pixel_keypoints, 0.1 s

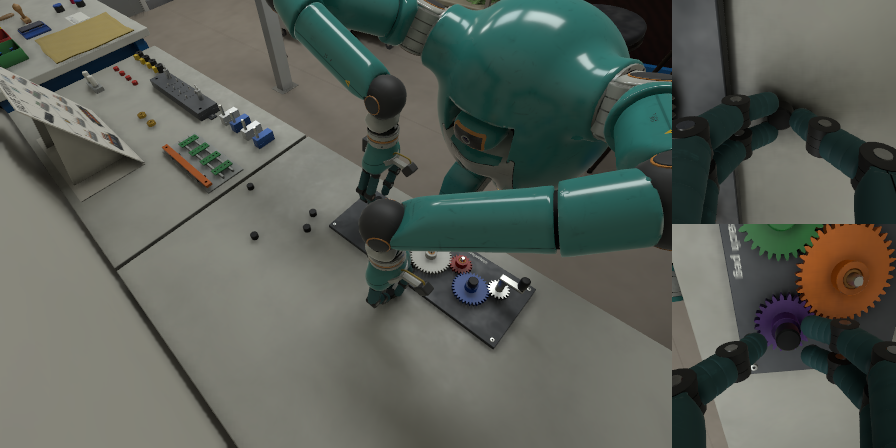R 96 -65 770, 5 64 76, -70 57 -43, 23, tips 0 -20 145, 12 20 146, -12 19 147. L 104 131 671, 16 55 82, -69 65 -31, 7, tips 0 13 145, 12 -12 146, -12 -11 146. Base. Camera 639, -10 -60 -79

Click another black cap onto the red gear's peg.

R545383486t500500500i500500500m500500500 L551550480550600485557589482t500485494i500512495m500510496 B500500500
